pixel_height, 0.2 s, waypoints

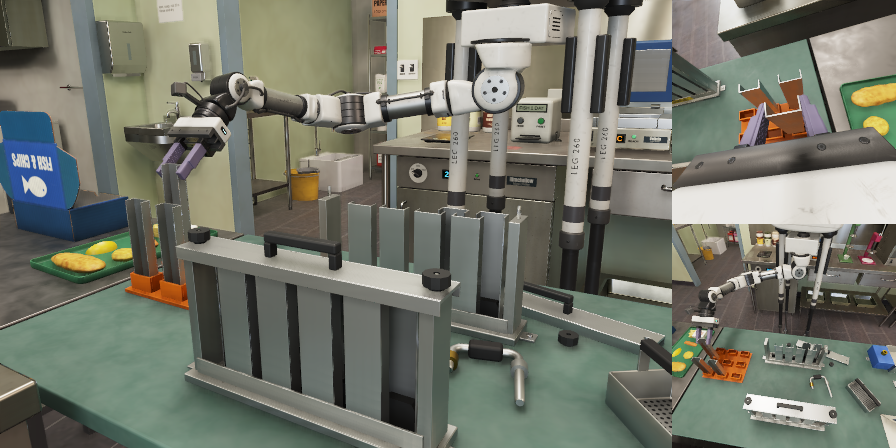R -306 173 1006, -40 62 -68, -85 2 52, 42. Base. Camera 387, -1 27 96, 100 3 0

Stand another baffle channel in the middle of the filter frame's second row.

R195162229500500500490 B500500500
